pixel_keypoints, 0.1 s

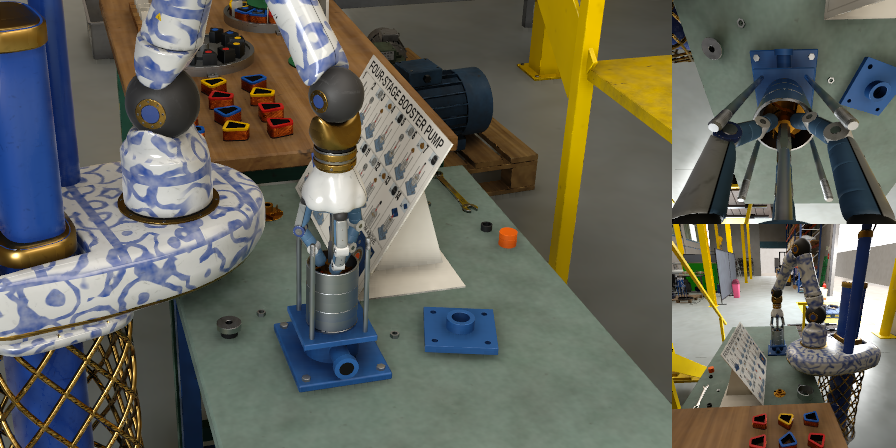R -5 50 1593, -2 88 47, 96 15 -23, 18, tips 0 -17 147, 15 8 148, -14 8 147. Base. Camera 958, 2 -88 -47

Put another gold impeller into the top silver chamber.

R497438500481546500509553500t500498499i501501499m499501499 B500500500
